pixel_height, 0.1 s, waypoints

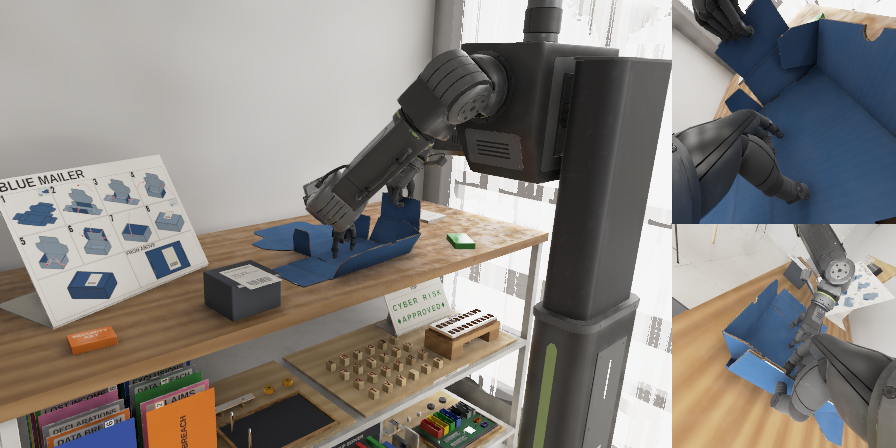R 194 378 1511, 6 100 4, -80 8 -60, 2, tips 14 27 90, 17 43 87, 5 39 53, -9 36 47, -18 36 42. L 32 474 1408, 0 100 0, -56 0 -83, 47, tips 12 1 104, 12 -81 105, 5 -37 63, -8 -34 55, -17 -33 50. Base. Camera 487, 1 27 96, 100 -2 0

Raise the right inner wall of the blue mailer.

R392206118509500486498t502511494i500500500m500499499r500499500l500500500 L343255000501500499485t500490500i502511501m500500499r500500500l500500500 B500500500
